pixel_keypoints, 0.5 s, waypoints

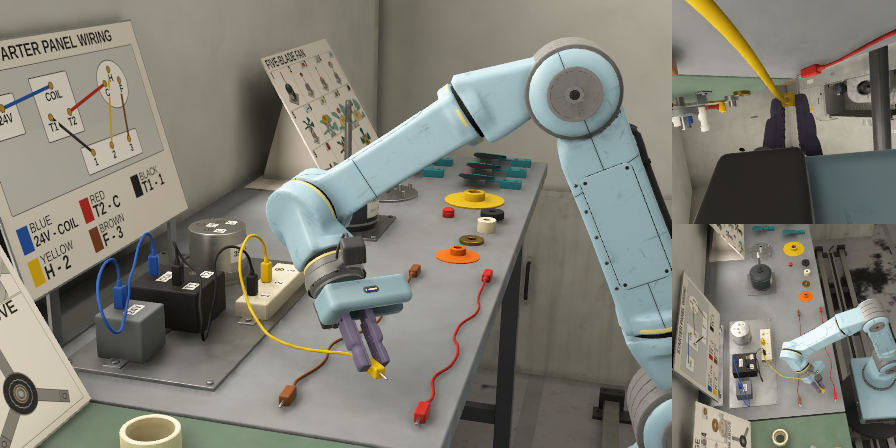R 32 145 996, 33 83 -45, 88 -9 47, 12. Base. Camera 481, 0 -96 -29

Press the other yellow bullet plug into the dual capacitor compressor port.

R472383560456523589468528586 B500500500
